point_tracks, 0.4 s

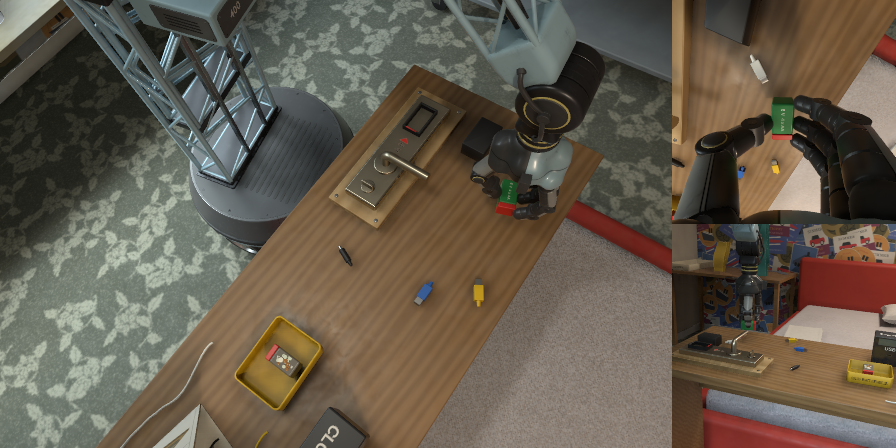R 306 -54 821, 13 40 91, 94 23 -24, 24, tips 0 -26 175, 30 20 178, 0 21 178, -30 21 178. Camera 1626, -13 -39 -91
0: (526.8, 155.7, 0.712)
1: (497.3, 189.3, 0.827)
2: (523.4, 194.8, 0.816)
3: (0.000, -0.026, 0.175)
4: (0.030, 0.020, 0.178)
5: (0.000, 0.021, 0.178)
6: (-0.030, 0.021, 0.178)

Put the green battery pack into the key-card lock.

0: (483.3, 104.0, 0.726)
1: (464.5, 143.3, 0.839)
2: (480.4, 148.7, 0.831)
3: (0.000, -0.003, 0.166)
4: (0.030, 0.007, 0.173)
5: (0.000, 0.009, 0.174)
6: (-0.030, 0.007, 0.174)
